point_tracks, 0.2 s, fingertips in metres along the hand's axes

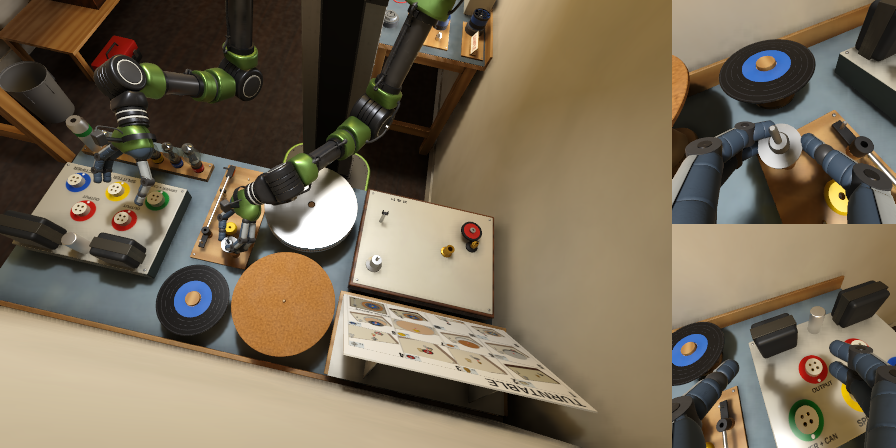R -492 -83 719, -44 85 29, -86 -49 13, 90, tips 0 -54 145, 12 53 146, -12 53 146. L -281 47 820, -49 83 28, -74 -56 38, 30, tips 0 24 145, 12 -16 144, -12 -30 147. Base. Camera 889, 9 -40 -91
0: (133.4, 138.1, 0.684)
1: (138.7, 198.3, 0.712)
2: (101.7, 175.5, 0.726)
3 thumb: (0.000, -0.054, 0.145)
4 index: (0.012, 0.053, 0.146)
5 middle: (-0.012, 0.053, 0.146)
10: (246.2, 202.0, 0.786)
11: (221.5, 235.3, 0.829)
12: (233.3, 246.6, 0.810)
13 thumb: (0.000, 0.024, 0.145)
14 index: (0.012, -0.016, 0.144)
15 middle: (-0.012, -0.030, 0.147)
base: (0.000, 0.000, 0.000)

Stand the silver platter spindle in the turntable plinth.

0: (133.4, 138.1, 0.684)
1: (138.8, 198.3, 0.712)
2: (101.6, 175.4, 0.726)
10: (247.9, 198.1, 0.770)
11: (225.0, 234.6, 0.810)
12: (233.8, 242.4, 0.797)
13 thumb: (0.000, 0.014, 0.142)
15 middle: (-0.012, -0.014, 0.143)
